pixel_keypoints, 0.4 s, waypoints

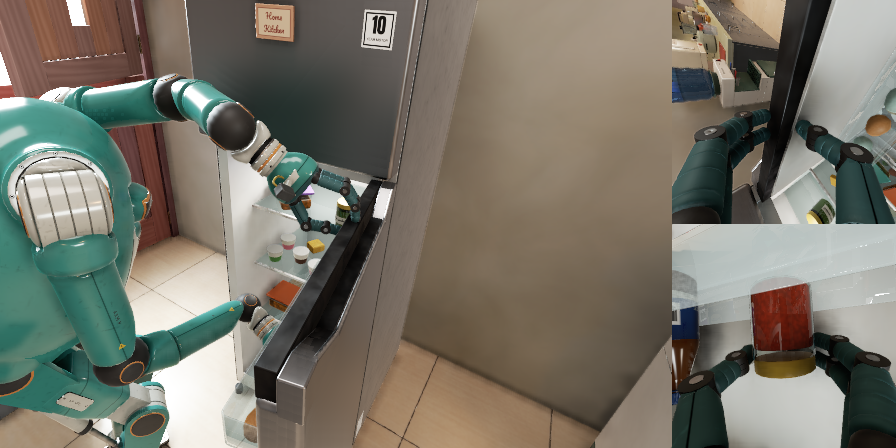R -59 366 865, 72 65 -24, 57 -37 73, 58, tips 0 -38 145, 12 38 146, -12 36 146. L 13 -6 617, 74 61 28, -67 63 39, 27, tips 0 22 145, 12 -22 146, -12 -22 146. Camera 1367, 8 -87 -48

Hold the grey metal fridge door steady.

R442682513467751523483724510t500529492i500477495m500477495 L453426499502499492512486507t500491498i500508498m500508498
